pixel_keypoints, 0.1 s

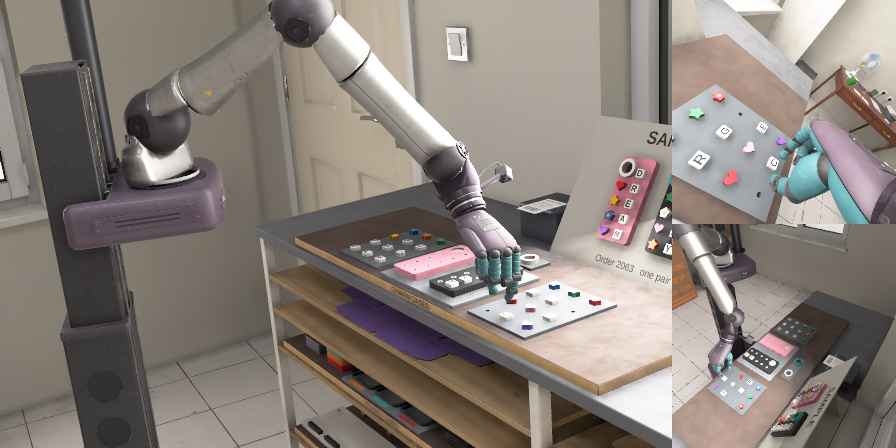R 274 110 1511, 10 95 29, 48 21 -85, 13, tips 15 27 125, 15 67 126, 6 44 74, -10 40 66, -22 39 60. Base. Camera 639, -10 -95 -29

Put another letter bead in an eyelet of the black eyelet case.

R664516495660613497675622494t500500500i500500500m500500499r500500500l500500500
